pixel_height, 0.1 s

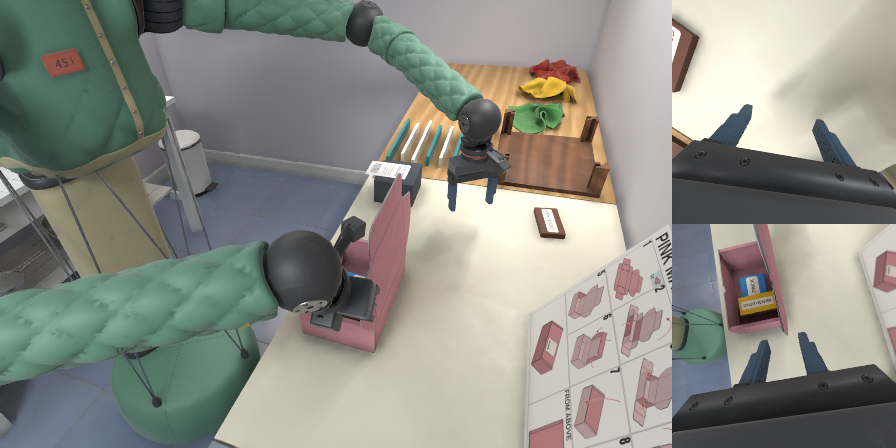R -6 496 440, 24 84 48, 93 -6 -36, 40. L 290 609 861, 3 100 -4, -98 2 -20, 85. Base. Camera 699, -4 61 79, 100 6 0

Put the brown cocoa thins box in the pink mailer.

R351307203 L493200086501513500500 B500500500
